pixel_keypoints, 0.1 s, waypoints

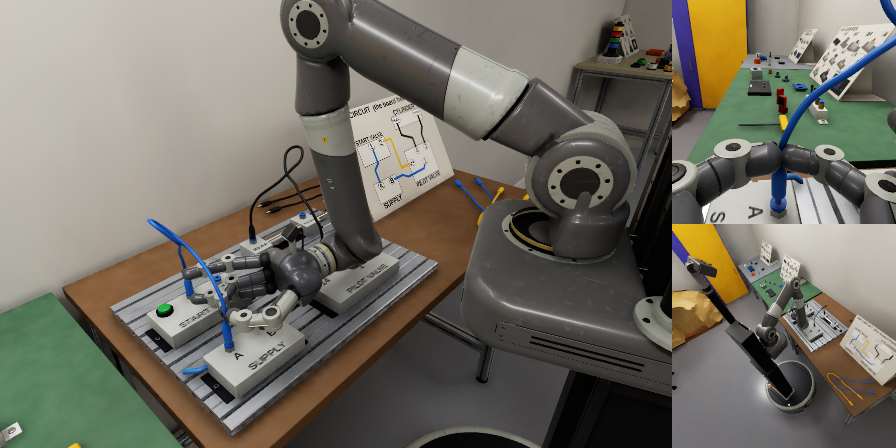R -173 140 690, -76 39 -52, -65 -37 67, 0, tips 0 -14 159, 30 95 176, 0 8 161, -30 103 174. Base. Camera 590, -1 -87 -50

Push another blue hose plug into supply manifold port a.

R451581500392638500386629500t500516489i500500500m500476483r500505497
